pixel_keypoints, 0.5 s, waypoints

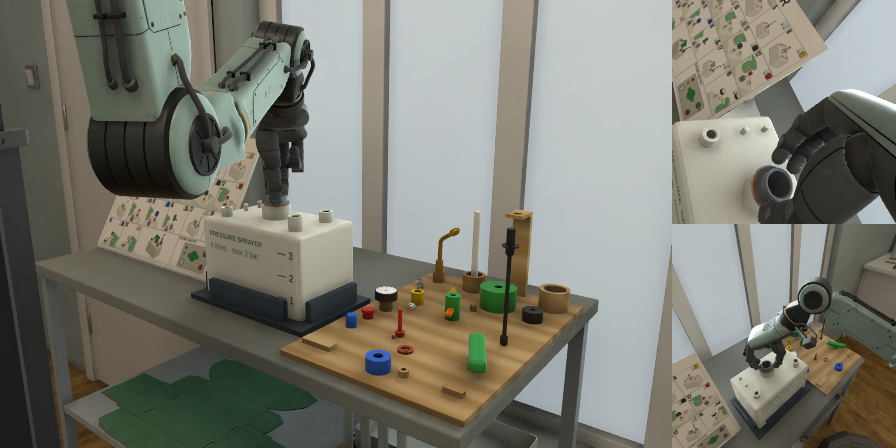R -102 -55 1001, 2 97 25, -6 -25 97, 41, tips 20 26 149, 31 86 150, 8 86 150, -13 50 71. Base. Camera 385, -1 -97 -24

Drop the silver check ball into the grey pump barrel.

R438339497438450495441439500t500500500i501500500m500500501r500498508 B500500500
